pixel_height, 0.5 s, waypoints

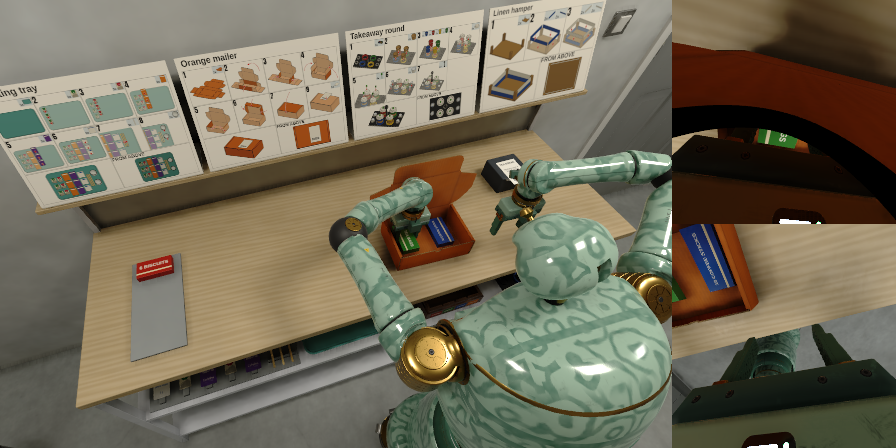R 491 845 640, 0 100 0, 96 0 27, 75. L 223 970 699, 0 100 -1, 97 0 26, 56. Base. Camera 1007, 0 79 61, 100 1 0

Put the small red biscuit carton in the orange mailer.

R506226163501500500500 L404237023501498500515 B500499500
